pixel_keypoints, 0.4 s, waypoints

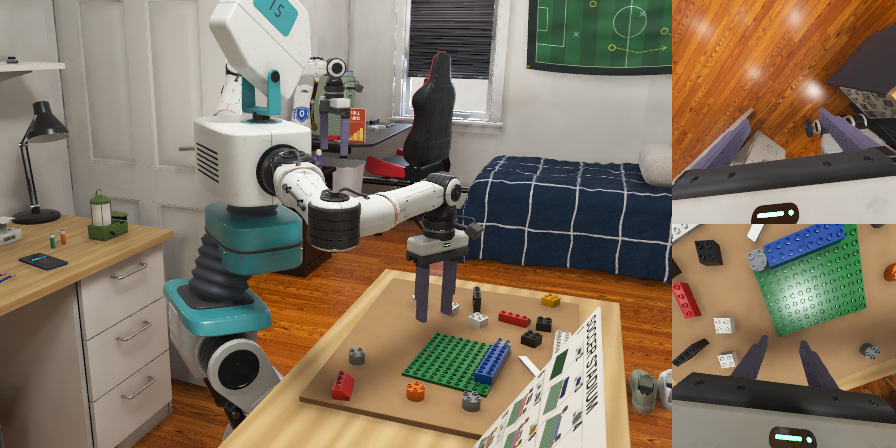R 204 182 1321, -1 96 28, -82 15 -55, 59. L -7 -247 2085, -1 96 28, 47 25 -85, 128. Base. Camera 610, 1 -96 -28

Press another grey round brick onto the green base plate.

R600547499610622500582635500 L497332500 B500500450
